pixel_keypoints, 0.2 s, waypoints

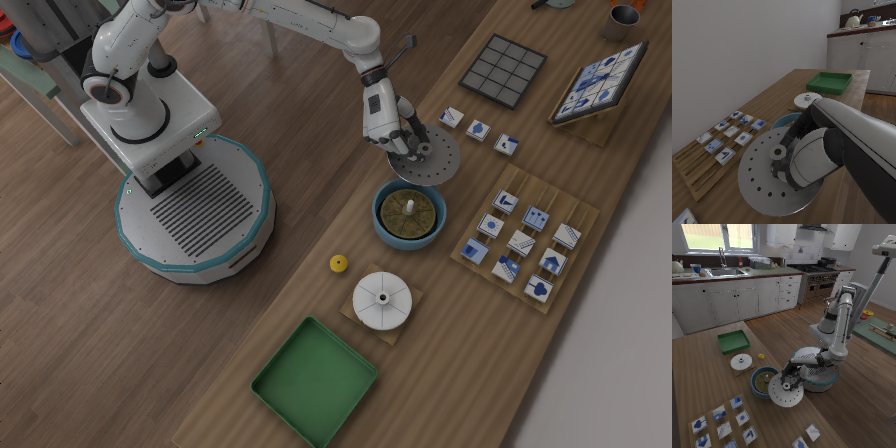R 211 -188 1116, 69 47 54, -29 87 -39, 15, tips 21 42 176, 22 92 177, 9 64 89, -14 61 80, -31 59 72. Camera 1092, -3 -41 -91

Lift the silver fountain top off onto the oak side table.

R556331534586367531585376536t502516496i502485496m500500500r500500500l501500501
